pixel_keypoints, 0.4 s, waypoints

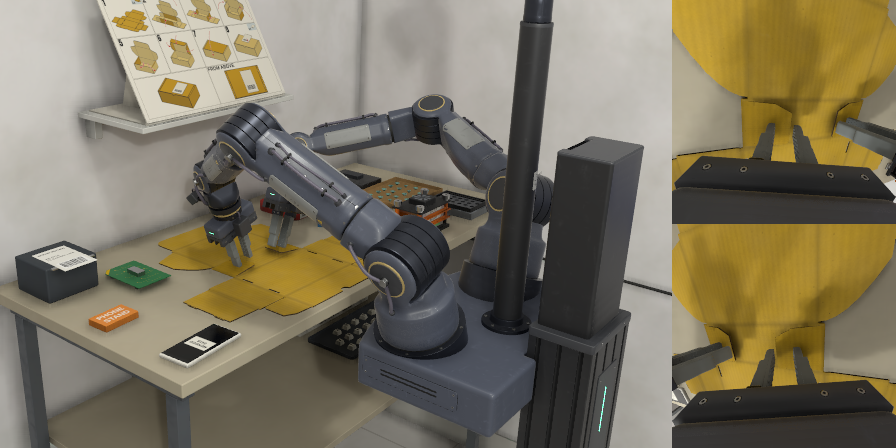R -135 40 1931, -23 97 8, 57 7 82, 26. L -208 72 1843, 18 79 58, 59 -56 58, 25. Base. Camera 1604, 2 -94 -35

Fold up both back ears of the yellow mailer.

R457419497440495498453495501 L387457487407517487392536484 B500500500
